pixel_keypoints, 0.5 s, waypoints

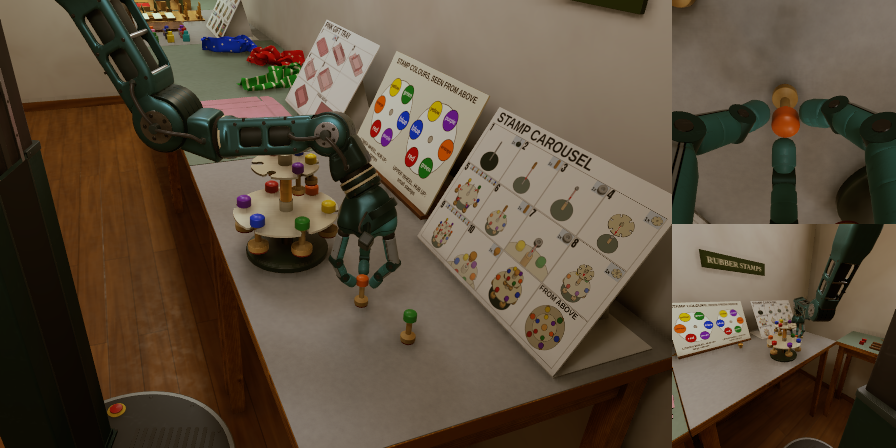R 46 85 932, -3 87 49, -83 -30 48, 25, tips 0 -20 153, 19 11 153, -18 10 153. Base. Camera 1451, 2 -87 -49

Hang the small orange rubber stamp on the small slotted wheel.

R530481501532578507521572495t500508498i491495497m510494497 B500500500
